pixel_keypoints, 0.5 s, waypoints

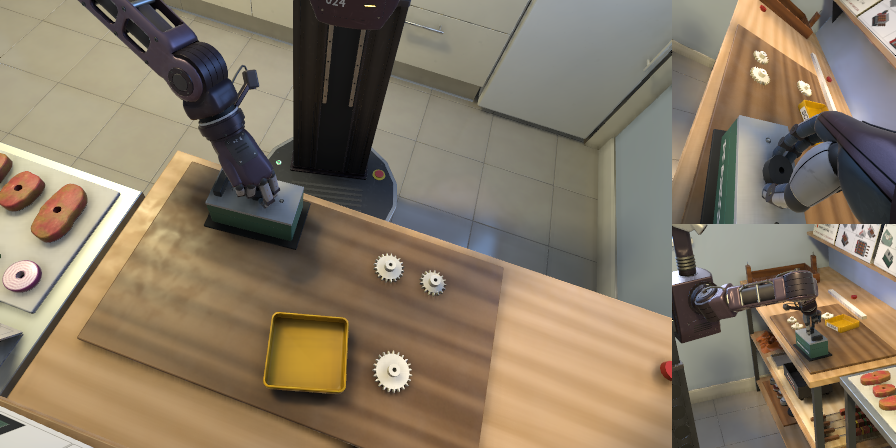R -127 -57 663, -9 47 88, 66 69 -30, 27, tips 12 18 104, 20 58 105, 5 59 105, -8 35 48, -18 35 43. Base. Camera 665, 9 -47 -88

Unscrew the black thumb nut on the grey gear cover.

R415377500427426511417469489t500495500i500508500m501506500r500499505l500499504 B500500500
